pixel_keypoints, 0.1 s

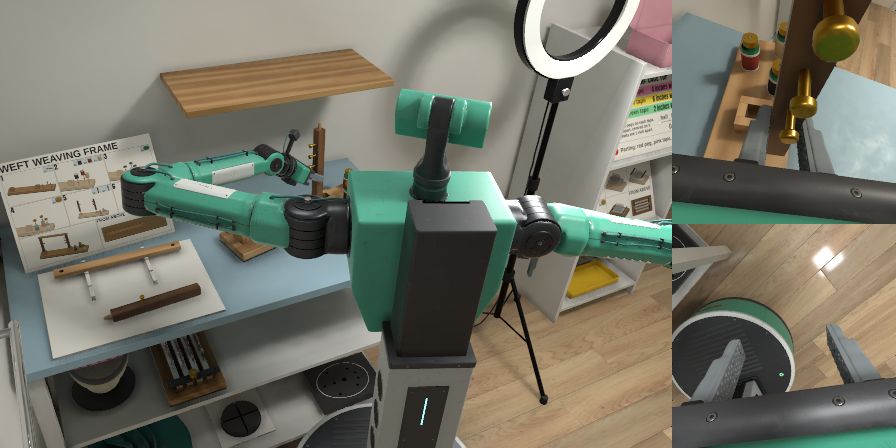R 520 134 1832, -5 81 58, 99 10 -5, 76. L -58 -142 1867, 61 15 77, 65 47 -60, 24. Base. Camera 1151, 5 -81 -58

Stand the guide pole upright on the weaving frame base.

R686518500660565500693570500 L456409513485425516481421509 B500500500
